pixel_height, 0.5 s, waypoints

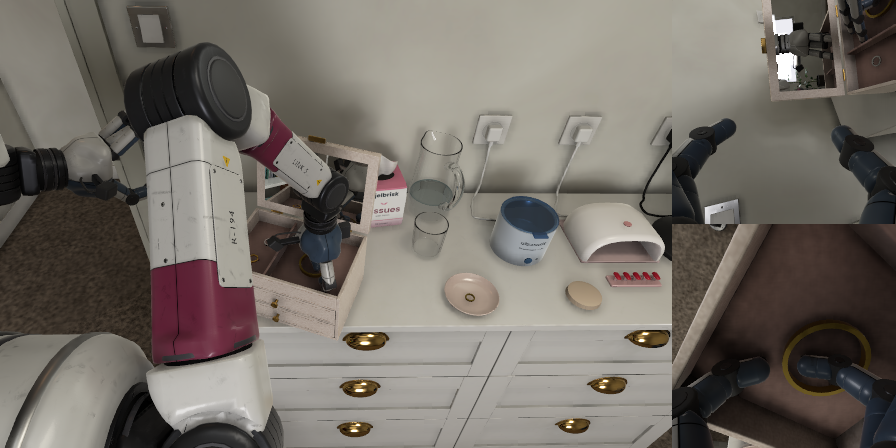R -14 701 606, 0 100 2, -34 -2 94, 20, tips 0 -20 129, 23 103 129, 0 18 131, -23 103 129. L -275 442 622, 72 33 62, -25 94 -21, 80, tips 0 49 145, 23 -102 129, 0 -48 147, -23 -102 129. Camera 808, 2 68 74, 100 -3 0

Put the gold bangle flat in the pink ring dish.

R319276103500500500489t500505499i500500500m500495500r500500500 L160161366500500500499t500500500i500500499m500500500r500499499
